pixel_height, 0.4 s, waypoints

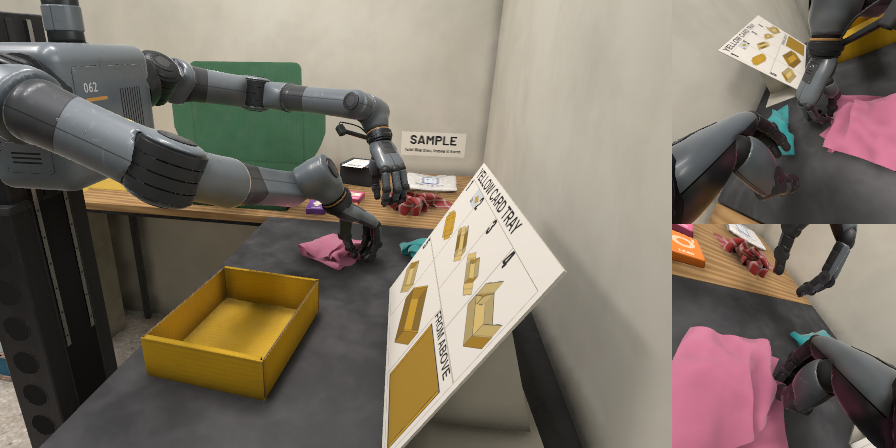R 51 427 940, -1 100 -1, 91 1 42, 0, tips 17 41 121, 24 58 124, 6 58 124, -13 55 121. L 117 334 1071, 0 100 0, -39 0 92, 34, tips 17 -21 124, 26 -72 125, 6 -72 124, -15 -73 121. Base. Camera 444, 0 35 93, 100 -1 0

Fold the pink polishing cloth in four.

R353239052500489499500t501503499i500497499m500498499r500500500 L382196111500500500501t500501500i500500500m500500500r500500499 B500500500
